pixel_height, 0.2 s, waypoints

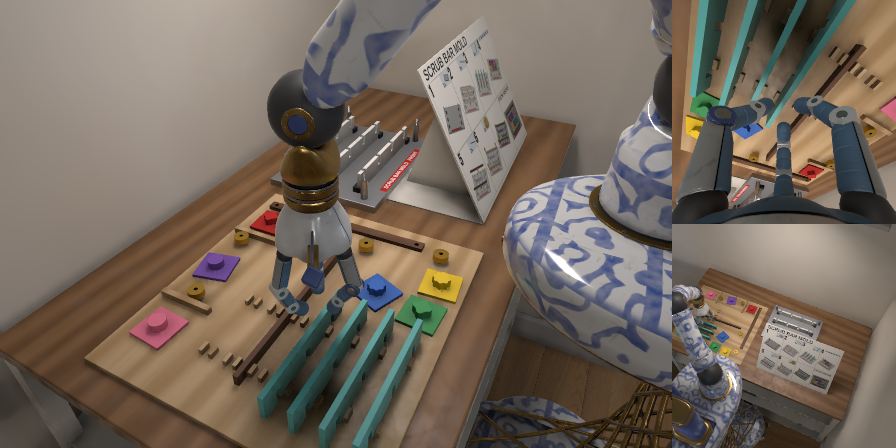R -30 430 437, 0 100 1, -88 0 47, 28, tips 0 -22 147, 19 11 147, -19 11 146. Base. Camera 522, -1 59 81, 100 2 0

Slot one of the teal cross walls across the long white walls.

R315326086499500500499t500500500i500500500m501500500 B500500500
